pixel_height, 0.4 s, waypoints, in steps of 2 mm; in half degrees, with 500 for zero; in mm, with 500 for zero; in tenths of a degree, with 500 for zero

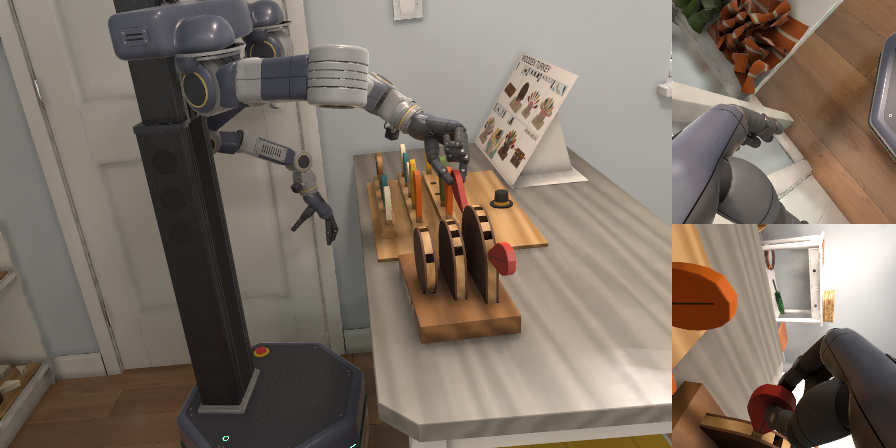R 189 387 1066, 11 70 -70, 99 -7 8, 1, tips 16 34 124, 17 55 126, 7 45 63, -10 43 56, -22 42 51. L -154 748 1670, -42 91 6, -90 -42 12, 96, tips 15 12 123, 21 -106 124, 4 -106 125, -13 -107 122, -28 -104 102. Base. Camera 1310, -4 40 92, 99 11 0

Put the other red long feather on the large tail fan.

R457179460500500500499t502514495i502486494m500500500r500500500l500500500 L311234281 B500500500
